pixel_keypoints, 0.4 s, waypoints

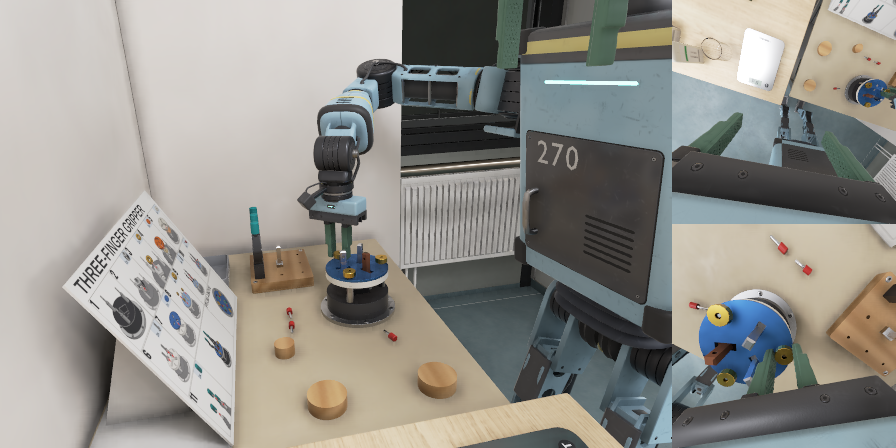R 7 59 922, 4 94 33, -87 -13 48, 24. L 204 -163 419, 4 94 33, -29 -31 91, 110. Base. Camera 473, -4 -94 -33

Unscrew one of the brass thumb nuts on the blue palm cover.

R500459501507547484498533516 L727090500668249500768239500 B500499500
